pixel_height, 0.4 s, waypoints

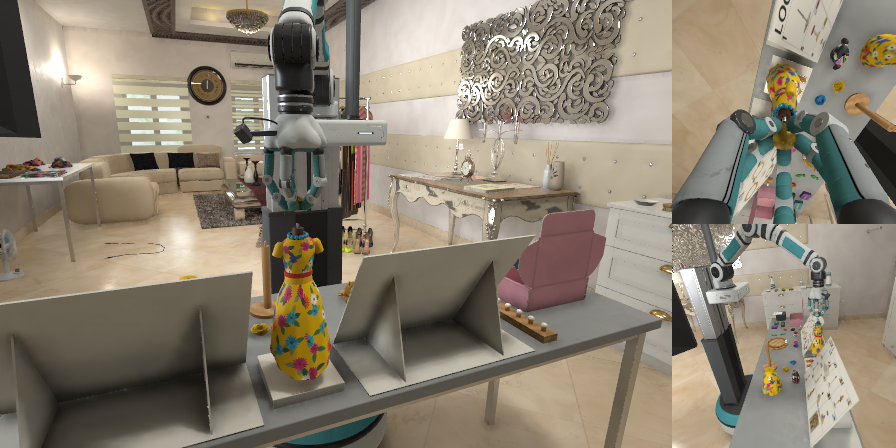R -68 128 676, 0 100 0, 24 0 97, 20, tips 0 -18 145, 18 -6 147, 10 15 146, -11 15 146, -17 -5 146. Base. Camera 493, 0 24 97, 100 -1 0

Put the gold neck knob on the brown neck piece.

R297214340500500500485t500511494i483508489m490486491r512488491l518503490 B500500500
